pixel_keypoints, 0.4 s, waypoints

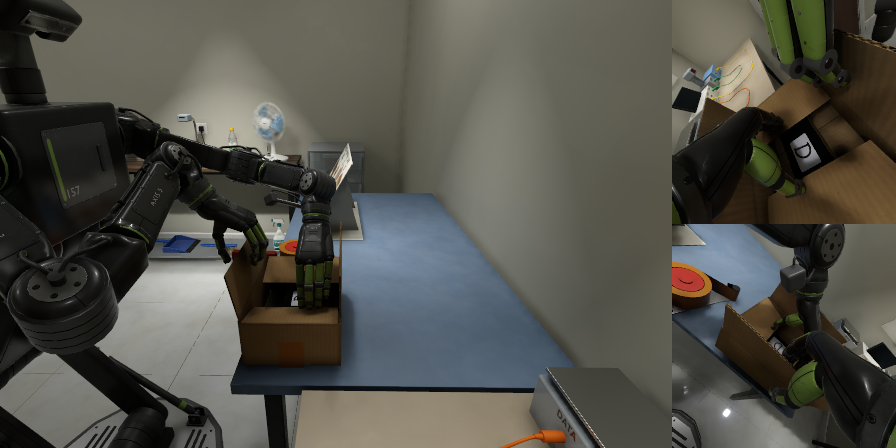R -196 66 727, 0 93 36, 99 -6 15, 38, tips 15 19 124, 21 71 125, 4 73 125, -13 75 121, -28 76 109. L -61 136 755, -1 93 37, 4 -37 93, 96, tips 15 7 123, 21 -106 124, 4 -106 125, -12 -107 122, -28 -103 103. Base. Camera 498, 0 -93 -37

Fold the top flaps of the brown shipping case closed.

R423486503411569502442566504t500500500i500503501m500501500r500500500 L469519502474573502468617503t499500500i500500500m499498500r500500500l500499499
